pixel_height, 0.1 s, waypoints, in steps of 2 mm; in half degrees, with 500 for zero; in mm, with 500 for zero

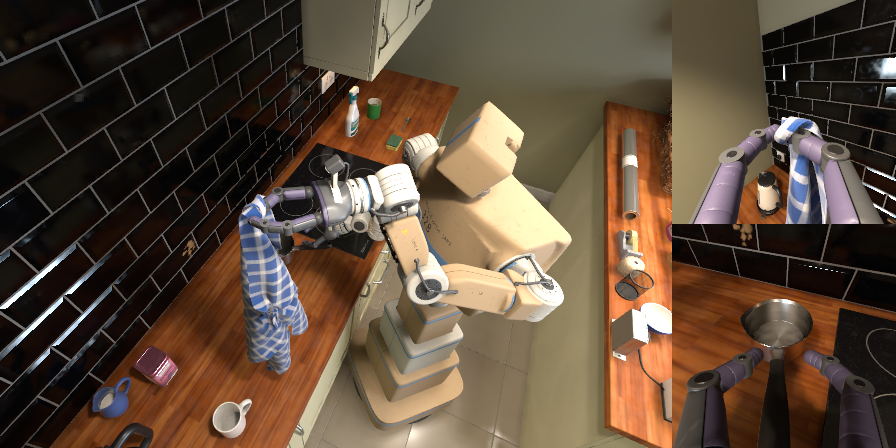R -84 1131 880, -85 52 8, 10 0 100, 44, tips 0 -31 146, 0 30 147. L -110 439 382, -96 -2 -29, -29 1 96, 0, tips 0 6 147, 0 -9 148. Camera 2165, 2 77 64, 100 -3 0

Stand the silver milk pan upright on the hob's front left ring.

R303238514500501499499t500501500i500500500 L258215862500500500501t500471482i500542472
